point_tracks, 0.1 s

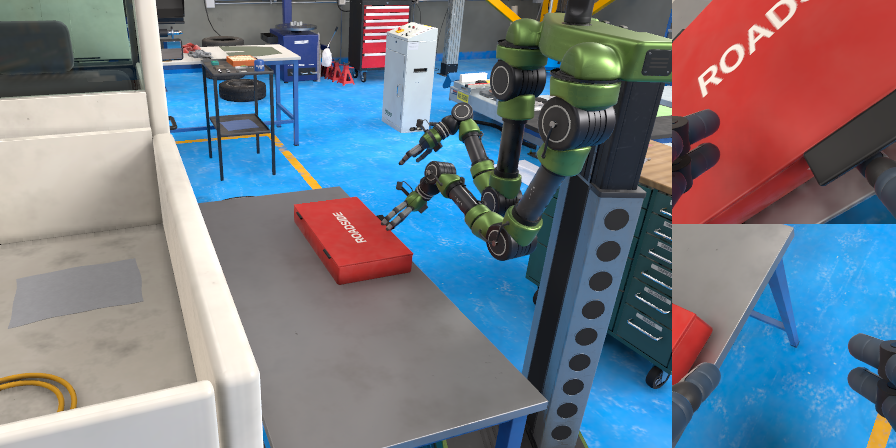R 266 -233 2048, -54 52 66, 63 -26 73, 80, tips 0 -49 146, 12 48 147, -12 48 146. L 170 6 1833, -73 68 4, 17 13 98, 80, tips 0 50 146, 12 -48 147, -12 -48 147. Base. Camera 1703, 2 -90 -44
0: (431.1, 137.3, 1.969)
1: (401.6, 160.6, 2.012)
2: (416.6, 155.6, 2.085)
3: (0.000, -0.049, 0.146)
4: (0.012, 0.048, 0.147)
5: (-0.012, 0.048, 0.146)
10: (415.5, 199.4, 1.829)
11: (389.3, 227.0, 1.883)
12: (386.7, 222.9, 1.784)
13: (0.000, 0.050, 0.146)
14: (0.012, -0.048, 0.147)
15: (-0.012, -0.048, 0.147)
base: (0.000, 0.000, 0.000)

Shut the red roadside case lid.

0: (431.1, 137.3, 1.969)
1: (401.6, 160.6, 2.011)
2: (416.6, 155.6, 2.085)
3: (0.000, -0.050, 0.146)
10: (415.0, 202.0, 1.832)
11: (388.8, 229.4, 1.885)
12: (386.4, 225.7, 1.789)
13: (0.000, 0.047, 0.146)
14: (0.012, -0.049, 0.146)
